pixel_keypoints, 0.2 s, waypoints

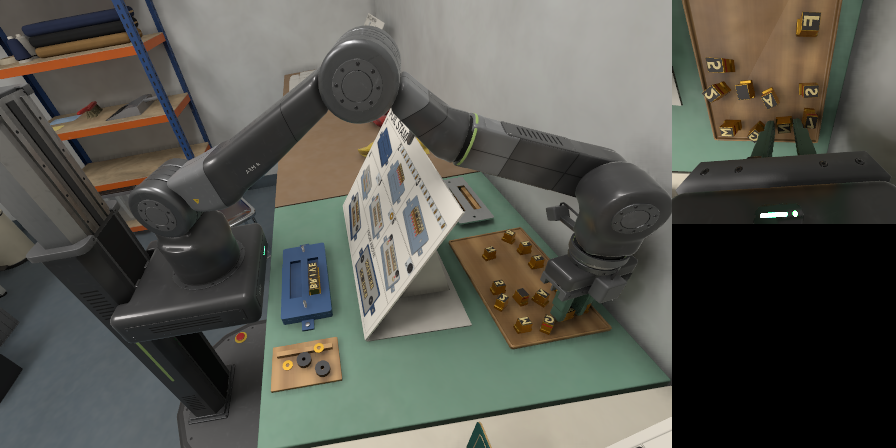R 392 144 555, 14 77 62, 96 -25 10, 26. Base. Camera 541, -14 -77 -62

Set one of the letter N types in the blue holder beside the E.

R754551500724629502734623497 B500500500
